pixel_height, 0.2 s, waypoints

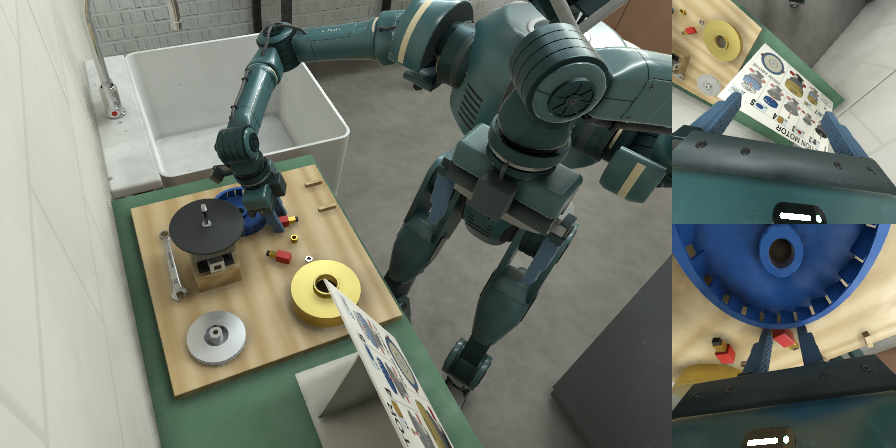R -67 805 716, 34 94 0, 4 -1 100, 34. L 189 426 360, 0 100 0, 75 0 -66, 110. Base. Camera 839, 5 75 66, 100 -6 0

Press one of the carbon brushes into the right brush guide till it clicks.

R279219033500500500500 L483239413 B499500500
